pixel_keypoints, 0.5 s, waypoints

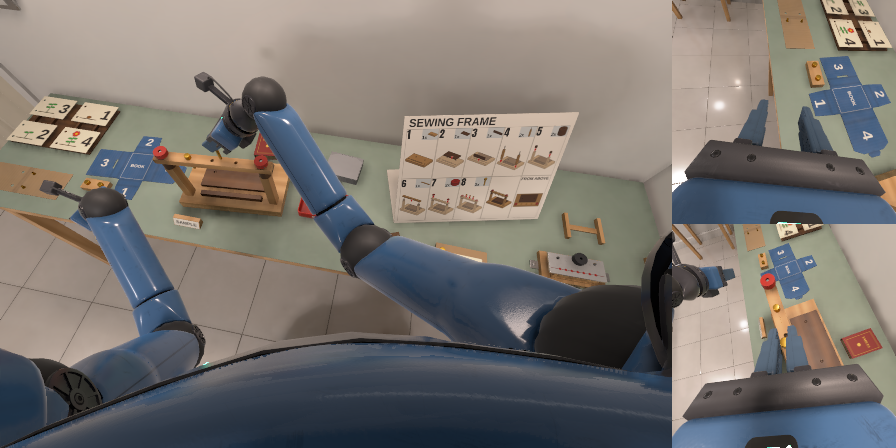R -277 -184 701, -69 14 71, 29 -85 44, 13. L -612 -35 784, -68 0 73, 44 -80 41, 44. Base. Camera 808, 0 -46 -89

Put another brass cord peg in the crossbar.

R389348513363383514369371509 L263475500 B501501500
